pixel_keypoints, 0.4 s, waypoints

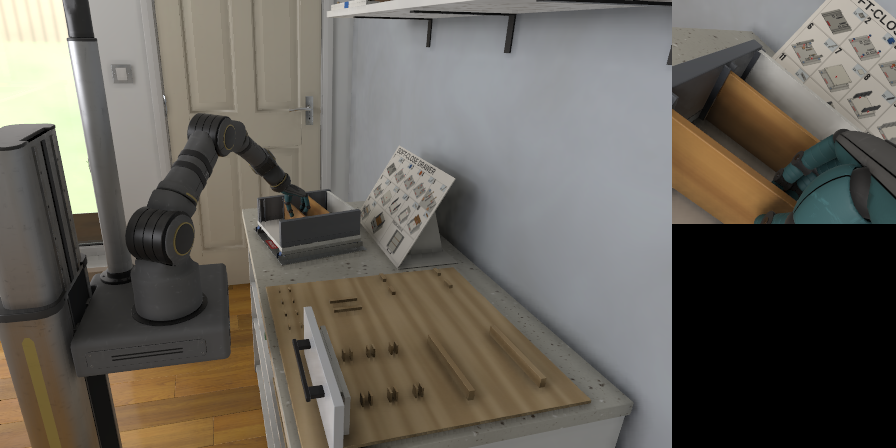R -126 -34 1495, -6 87 50, 94 -12 32, 13, tips 13 26 105, 19 52 106, 4 52 105. Base. Camera 627, 2 -93 -37

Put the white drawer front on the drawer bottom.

R460427498453480497466477499t500499499i499501499m499500500 B500500500
